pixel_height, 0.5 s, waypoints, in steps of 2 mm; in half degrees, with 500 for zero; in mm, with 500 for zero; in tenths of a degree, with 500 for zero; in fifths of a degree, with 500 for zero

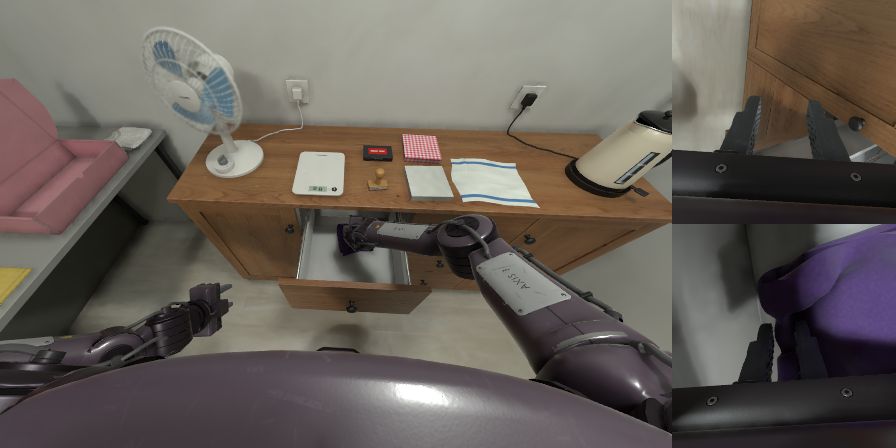R 75 751 525, 4 71 71, -4 71 -71, 18. L -303 626 199, 3 82 58, -5 -57 82, 39. Base. Head 3 54. Camera 1355, 0 81 58, 100 0 0

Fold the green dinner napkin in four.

R353222303 L226295365 B500500500
